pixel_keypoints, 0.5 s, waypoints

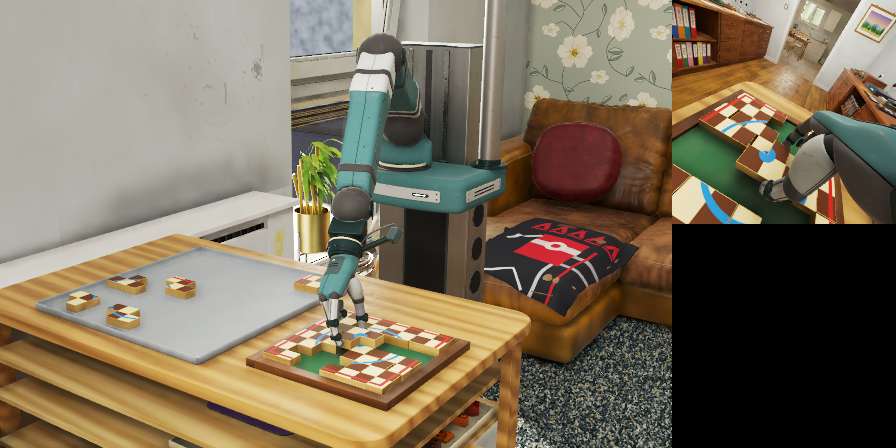R 24 191 1441, 24 97 8, -59 21 -78, 37, tips 16 10 124, 15 80 125, 7 45 64. Base. Camera 610, 0 -96 -27

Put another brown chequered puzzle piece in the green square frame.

R495574501519667497505679505t499507500i501494500m500499501 B500500500
